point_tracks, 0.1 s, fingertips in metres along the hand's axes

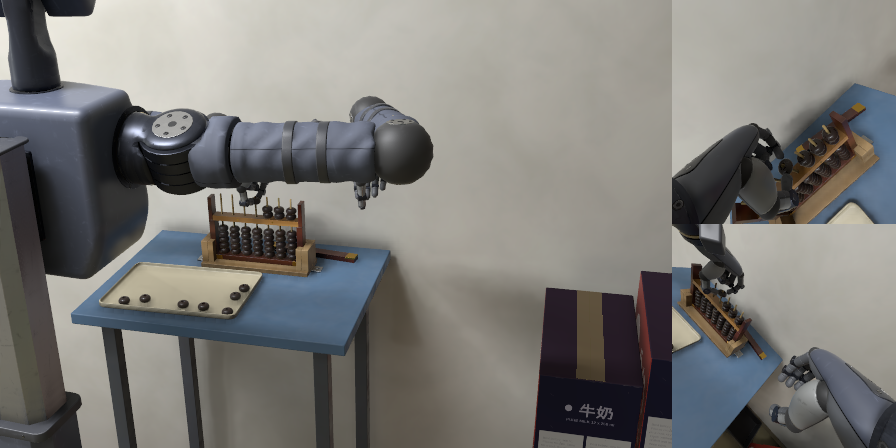R 51 -53 1731, 2 92 39, 1 -39 92, 33, tips 15 23 125, 21 71 125, 4 71 126, -12 72 122, -28 73 109. L -180 -45 1928, 2 92 39, -41 37 -84, 13, tips 17 -27 107, 18 -66 108, 6 -44 63, -10 -42 56, -22 -42 51. Camera 1707, -2 -92 -39
0: (360.0, 138.2, 1.684)
1: (360.8, 201.3, 1.707)
2: (360.3, 191.5, 1.756)
3 thumb: (0.015, 0.023, 0.125)
4 index: (0.021, 0.071, 0.125)
5 middle: (0.004, 0.071, 0.126)
6 ring: (-0.012, 0.072, 0.122)
7 little: (-0.028, 0.073, 0.109)
10: (249.9, 150.6, 1.881)
11: (249.6, 205.1, 1.914)
12: (256.9, 199.9, 1.941)
13 thumb: (0.017, -0.027, 0.107)
14 index: (0.018, -0.066, 0.108)
15 middle: (0.006, -0.044, 0.063)
16 ring: (-0.010, -0.042, 0.056)
17 little: (-0.022, -0.042, 0.051)

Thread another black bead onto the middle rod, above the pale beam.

0: (359.8, 138.2, 1.684)
1: (360.7, 201.2, 1.706)
2: (360.2, 191.4, 1.755)
5 middle: (0.004, 0.071, 0.125)
10: (247.1, 139.7, 1.864)
11: (246.3, 195.0, 1.896)
12: (254.8, 189.6, 1.925)
13 thumb: (0.017, -0.025, 0.107)
14 index: (0.018, -0.067, 0.108)
16 ring: (-0.011, -0.042, 0.056)
17 little: (-0.021, -0.042, 0.051)
